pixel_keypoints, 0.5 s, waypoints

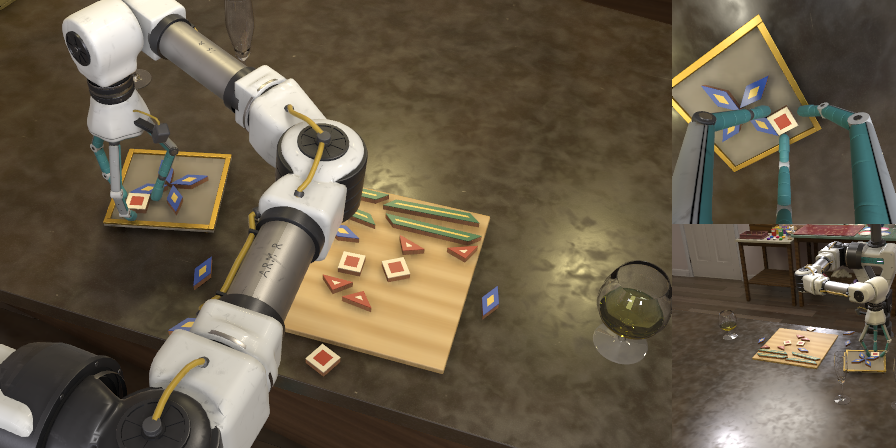R -298 -36 1387, 0 69 72, -91 30 -29, 43, tips 0 -28 200, 24 14 199, -24 15 200. Base. Camera 1820, 0 -70 -72

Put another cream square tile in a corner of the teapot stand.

R304370469336455471295473471t500500500i500500500m500500500 B500500500
